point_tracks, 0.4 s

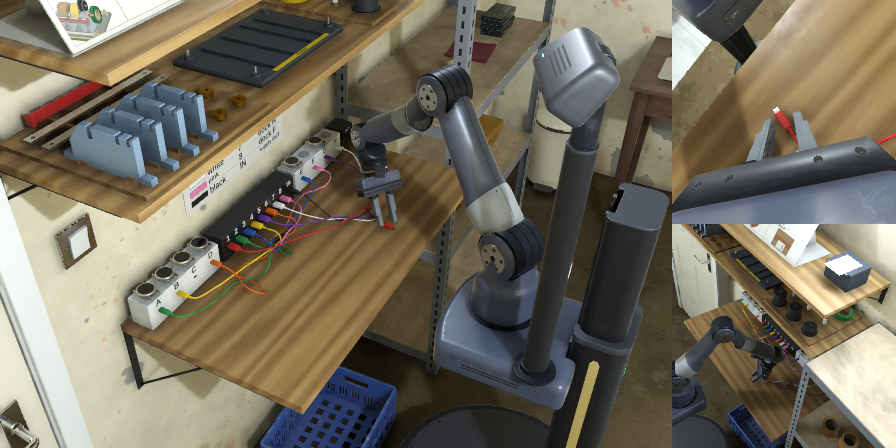R 131 -12 1907, 23 95 19, -90 28 -34, 29. Base. Camera 2085, -1 -80 -60
0: (375.4, 173.3, 1.883)
1: (393.8, 215.6, 1.915)
2: (377.3, 220.9, 1.898)
base: (0.000, 0.000, 0.000)

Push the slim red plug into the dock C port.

0: (375.6, 176.8, 1.887)
1: (393.9, 218.9, 1.919)
2: (377.5, 224.2, 1.902)
